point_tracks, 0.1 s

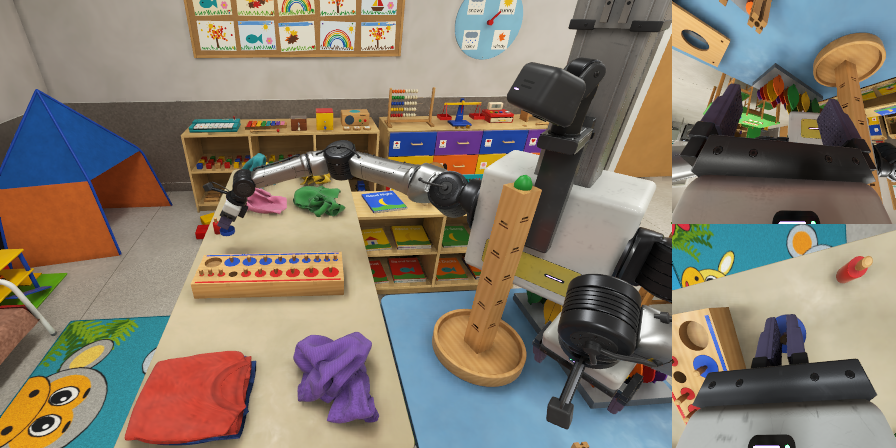R -386 -3 1270, -50 75 43, -3 -52 86, 11. L 360 221 543, 32 66 68, -60 -41 69, 94. Base. Camera 754, 0 -86 -51
0: (236.8, 195.1, 1.218)
1: (222.4, 224.5, 1.257)
2: (224.5, 219.9, 1.283)
10: (590.7, 335.4, 0.461)
11: (540.7, 347.2, 0.582)
12: (622.2, 400.9, 0.504)
base: (0.000, 0.000, 0.000)

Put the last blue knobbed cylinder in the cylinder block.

0: (231.7, 201.1, 1.167)
1: (217.3, 230.7, 1.210)
2: (218.7, 227.6, 1.227)
10: (590.8, 335.3, 0.461)
11: (540.8, 347.2, 0.582)
12: (622.2, 400.9, 0.504)
